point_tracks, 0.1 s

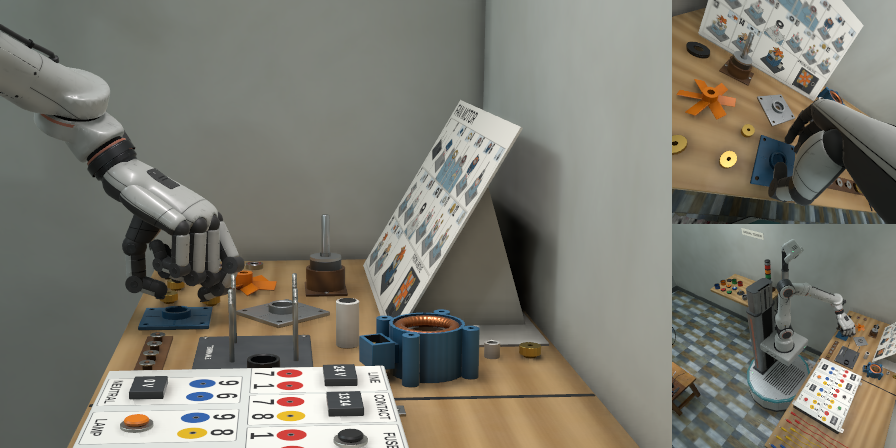R -202 102 1402, 0 98 19, 98 4 -21, 24, tips 23 35 155, 24 98 157, 9 62 105, -14 57 94, -31 56 84. Base. Camera 390, 0 -98 -19
0: (178.6, 210.6, 1.380)
1: (165.1, 299.8, 1.407)
2: (196.7, 301.7, 1.398)
3: (0.023, 0.035, 0.155)
4: (0.024, 0.098, 0.157)
5: (0.009, 0.062, 0.105)
6: (-0.014, 0.057, 0.094)
7: (-0.031, 0.056, 0.084)
base: (0.000, 0.000, 0.000)

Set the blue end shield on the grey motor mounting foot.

0: (177.3, 212.5, 1.381)
1: (163.9, 301.7, 1.408)
2: (195.1, 303.6, 1.399)
3: (0.023, 0.035, 0.154)
4: (0.023, 0.098, 0.157)
7: (-0.030, 0.056, 0.084)
